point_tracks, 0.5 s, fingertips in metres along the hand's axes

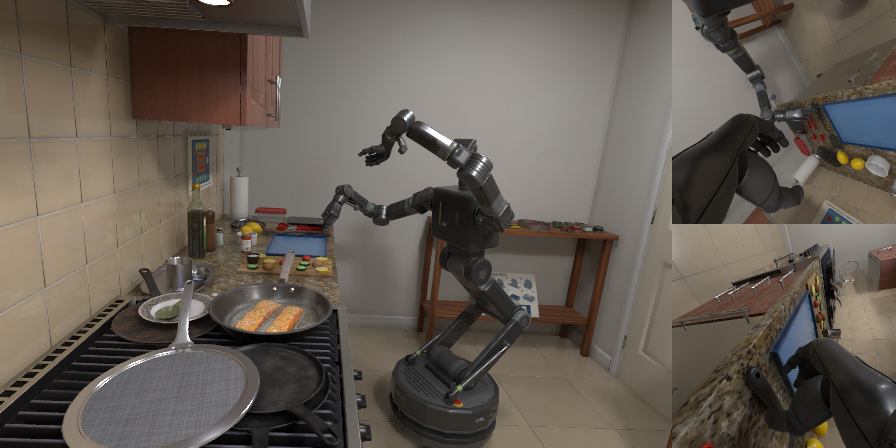R -57 16 2018, -62 78 12, 10 23 -97, 35, tips 15 13 124, 15 81 126, 6 44 75, -10 40 66, -22 39 60. L 115 -256 1597, -88 29 37, -46 -35 -82, 54, tips 15 -12 124, 21 -81 126, 4 -82 125, -13 -82 122, -28 -84 109. Base. Camera 1417, 6 -97 -22
0: (338.6, 207.3, 2.004)
1: (323.1, 224.9, 2.045)
2: (323.9, 227.5, 1.992)
3 thumb: (0.015, 0.013, 0.124)
4 index: (0.015, 0.081, 0.126)
5 middle: (0.006, 0.044, 0.075)
6 ring: (-0.010, 0.040, 0.066)
7 little: (-0.022, 0.039, 0.060)
10: (393.0, 146.6, 1.552)
11: (360.5, 152.9, 1.566)
12: (368.0, 162.1, 1.627)
13 thumb: (0.015, -0.012, 0.124)
14 index: (0.021, -0.081, 0.126)
15 middle: (0.004, -0.082, 0.125)
16 ring: (-0.013, -0.082, 0.122)
17 little: (-0.028, -0.084, 0.109)
base: (0.000, 0.000, 0.000)

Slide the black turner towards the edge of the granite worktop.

0: (338.3, 210.7, 2.008)
1: (322.9, 228.2, 2.049)
2: (323.6, 230.9, 1.996)
3 thumb: (0.015, 0.012, 0.124)
6 ring: (-0.010, 0.040, 0.067)
7 little: (-0.021, 0.039, 0.060)
10: (393.1, 146.6, 1.553)
11: (360.5, 152.8, 1.567)
12: (368.1, 162.0, 1.627)
15 middle: (0.004, -0.081, 0.125)
17 little: (-0.027, -0.084, 0.109)
